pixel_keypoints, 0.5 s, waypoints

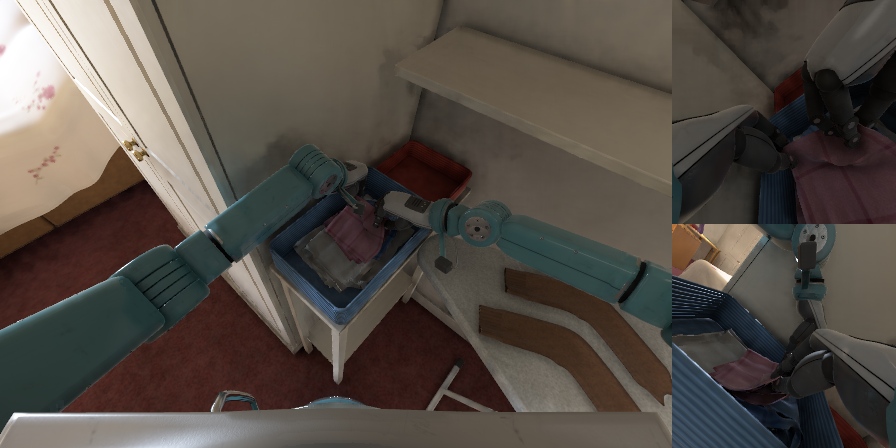R 96 -3 657, -35 31 88, -72 -69 -4, 0, tips 13 39 125, 22 48 125, 2 49 126. L 43 -58 698, 7 52 85, -49 76 -42, 0, tips 14 -37 126, 22 -51 126, 6 -52 126. Base. Head 0 54. Camera 1438, 0 -58 -81

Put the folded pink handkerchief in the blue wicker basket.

R574464509547500507541491508t506534483i496479489m503487492 L517407505515466503521454507t505463482i496523488m499512493
